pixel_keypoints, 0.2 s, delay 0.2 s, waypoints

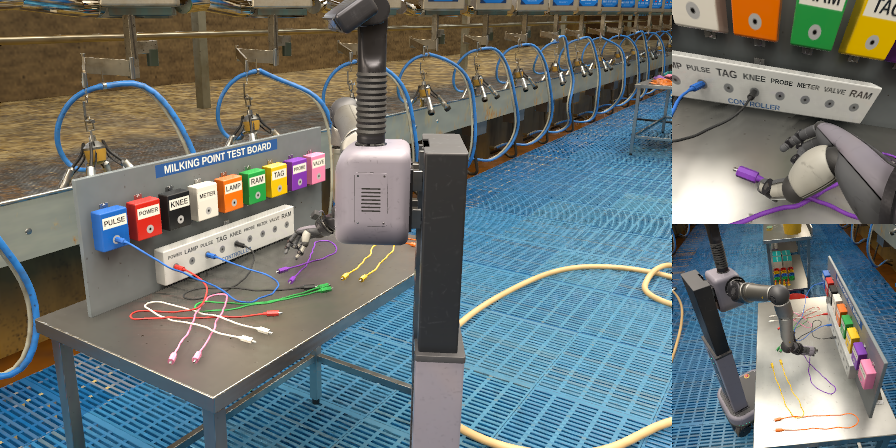R -132 88 2007, -51 85 -12, -58 -24 78, 29, tips 13 11 105, 13 68 106, 5 37 62, -8 33 55. Base. Camera 1530, 0 -95 -30

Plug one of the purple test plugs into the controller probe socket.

R475494501461548499450541502t500500500i500500500m500500500r500500500 B500501500
